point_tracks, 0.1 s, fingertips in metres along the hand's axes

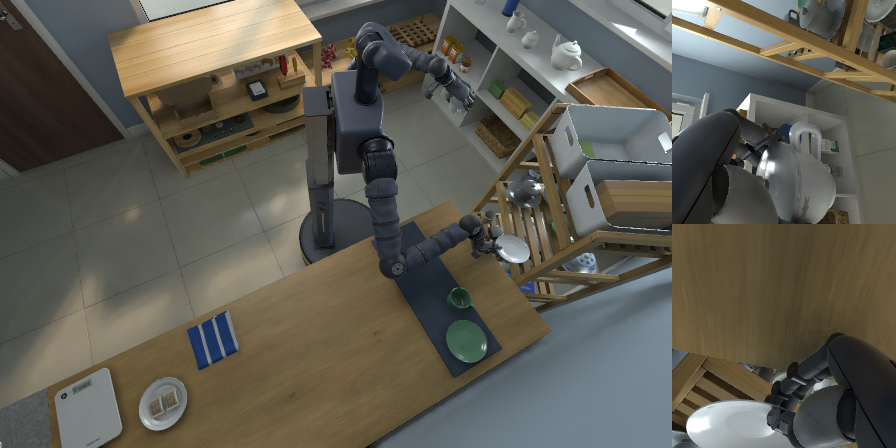R 630 96 1250, 96 18 20, -26 42 87, 0, tips 14 39 124, 23 50 125, 6 53 125, -10 43 56, -22 41 51. L 544 -536 1423, 32 12 94, -80 -50 34, 72, tips 15 -6 125, 21 -96 127, 4 -91 126, -12 -90 122, -28 -90 109. Base. Camera 1201, 1 -45 -89
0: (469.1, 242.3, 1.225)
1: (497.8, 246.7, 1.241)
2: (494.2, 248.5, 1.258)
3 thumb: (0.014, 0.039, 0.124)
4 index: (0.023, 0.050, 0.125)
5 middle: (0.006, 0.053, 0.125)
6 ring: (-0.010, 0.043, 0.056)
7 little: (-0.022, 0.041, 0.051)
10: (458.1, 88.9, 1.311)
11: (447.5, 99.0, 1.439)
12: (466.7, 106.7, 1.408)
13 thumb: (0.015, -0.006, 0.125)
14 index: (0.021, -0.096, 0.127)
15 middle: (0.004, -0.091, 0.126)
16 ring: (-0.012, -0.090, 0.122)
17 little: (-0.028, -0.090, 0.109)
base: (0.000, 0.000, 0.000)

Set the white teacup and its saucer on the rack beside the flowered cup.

0: (471.9, 242.4, 1.225)
1: (500.6, 246.7, 1.240)
2: (497.0, 248.5, 1.257)
3 thumb: (0.019, 0.062, 0.114)
4 index: (0.020, 0.040, 0.120)
5 middle: (0.006, 0.048, 0.123)
6 ring: (-0.010, 0.044, 0.056)
7 little: (-0.021, 0.041, 0.052)
10: (458.0, 88.8, 1.310)
11: (449.0, 99.5, 1.436)
12: (465.1, 105.9, 1.410)
13 thumb: (0.015, -0.025, 0.124)
14 index: (0.020, -0.094, 0.128)
15 middle: (0.004, -0.078, 0.124)
16 ring: (-0.011, -0.087, 0.122)
17 little: (-0.028, -0.092, 0.108)
